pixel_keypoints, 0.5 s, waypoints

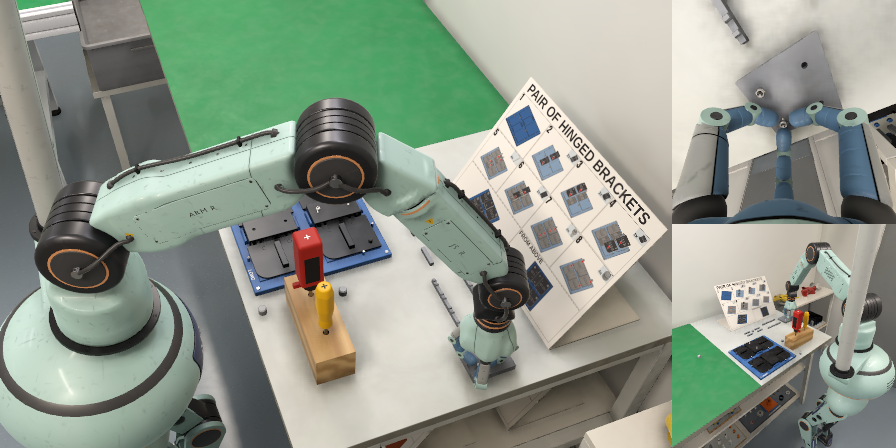R 248 249 1277, 1 67 74, 77 47 -43, 15, tips 0 -16 132, 13 8 133, -14 8 132. Base. Camera 1927, -1 -67 -74

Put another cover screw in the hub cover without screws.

R651655500636708498646718502t500506500i494496500m506497500 B500500500
